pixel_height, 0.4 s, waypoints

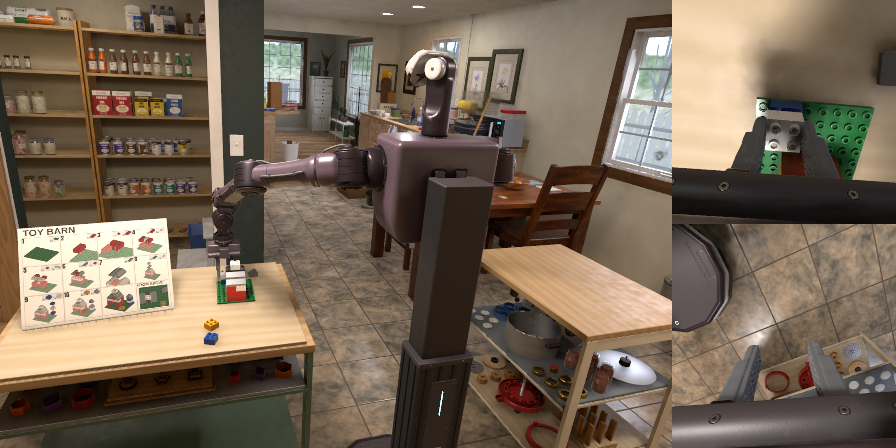R 345 666 1702, 0 100 0, 2 0 100, 44. L -366 730 1473, 0 100 0, 96 -1 26, 30. Base. Camera 789, 2 33 94, 100 -5 0

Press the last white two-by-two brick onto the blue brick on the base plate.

R410242123499500500500 L224274049500501500470 B500500500
